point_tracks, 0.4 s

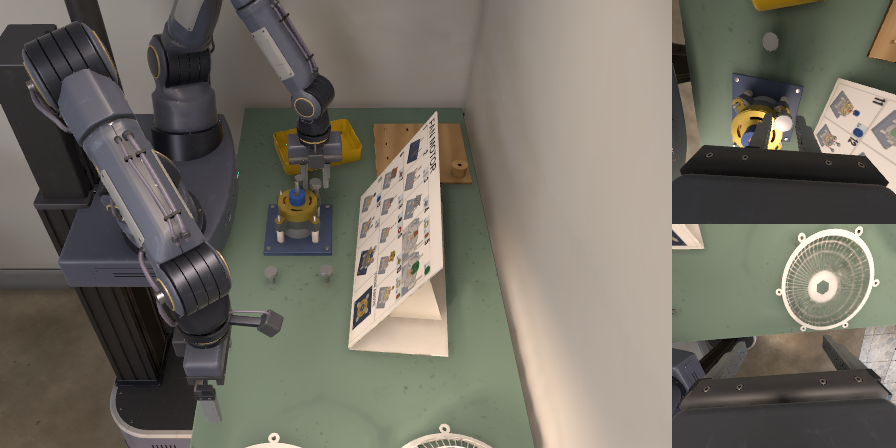R -168 219 936, 0 69 73, 0 73 -69, 110. L -45 -91 1422, 0 69 72, 100 -7 7, 33. Base. Camera 1086, 0 -69 -73
0: (206.0, 328.0, 0.849)
1: (223.4, 337.3, 0.981)
2: (212.2, 417.8, 0.892)
10: (313.3, 137.9, 1.335)
11: (326.8, 180.3, 1.424)
12: (302.4, 181.8, 1.420)
base: (0.000, 0.000, 0.000)

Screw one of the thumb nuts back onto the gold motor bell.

10: (313.0, 138.3, 1.335)
11: (317.4, 179.0, 1.427)
12: (311.4, 184.0, 1.416)
